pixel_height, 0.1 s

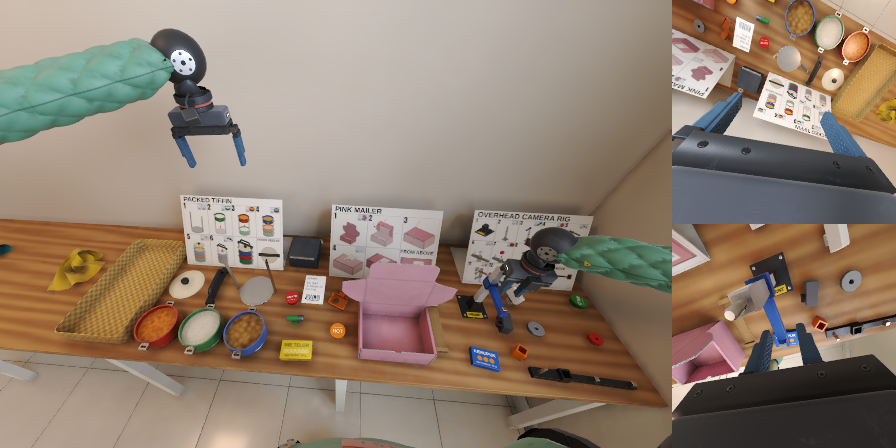R 518 650 388, -1 100 0, 98 1 -17, 34. L -289 300 535, 0 100 0, -100 0 -7, 110. Base. Camera 865, 0 69 72, 100 0 0

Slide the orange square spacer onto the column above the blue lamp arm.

R524297228500522500514 L216160566 B500500500
